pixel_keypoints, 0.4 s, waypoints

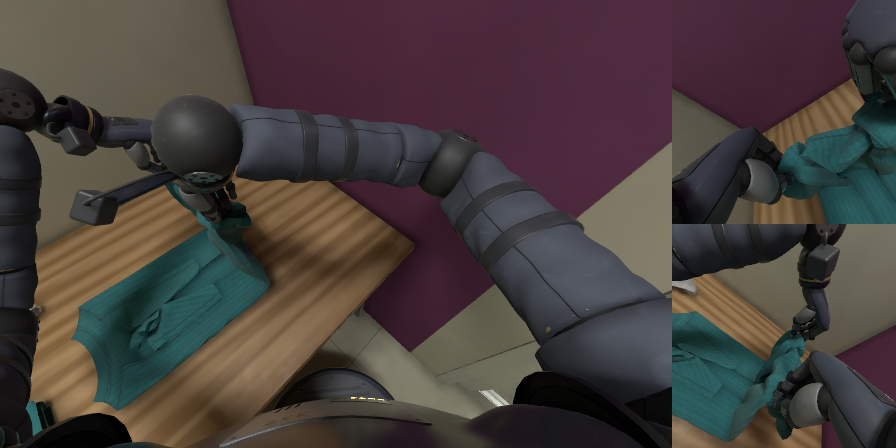R -202 -16 434, 1 57 82, -69 -59 42, 0, tips 16 39 124, 22 51 126, 3 46 124, -13 47 121, -28 49 109. L -323 -100 519, 1 56 83, -59 67 -45, 0, tips 17 -42 123, 16 -59 125, 3 -51 127, -13 -48 122, -28 -49 110. Base. Head -5 54. Camera 609, 0 -58 -81

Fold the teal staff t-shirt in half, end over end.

R298451460350531470344520471t505539478i496475487m503491495l500500500 L261379465308457478316447476t504467481i504520492m502516491r500500500l500500500 B500500500
